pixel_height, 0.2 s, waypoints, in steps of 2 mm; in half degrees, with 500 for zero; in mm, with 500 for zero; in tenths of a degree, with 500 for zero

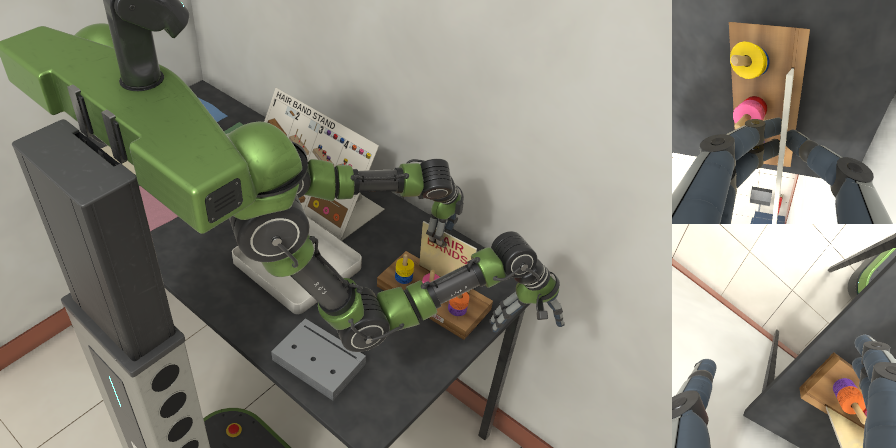R 430 1261 1007, 0 100 1, -100 0 -3, 126, tips 0 -75 146, 12 75 147, -12 74 147. L 265 1260 1276, -1 100 -8, 65 7 76, 0, tips 0 8 144, 12 -8 146, -12 -8 146. Base. Camera 2214, 0 69 73, 100 0 0

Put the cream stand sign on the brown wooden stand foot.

R526321476500499499500t500500500i500499500m500499500 L441239475502500500500t500490496i500509496m500510496 B500500500
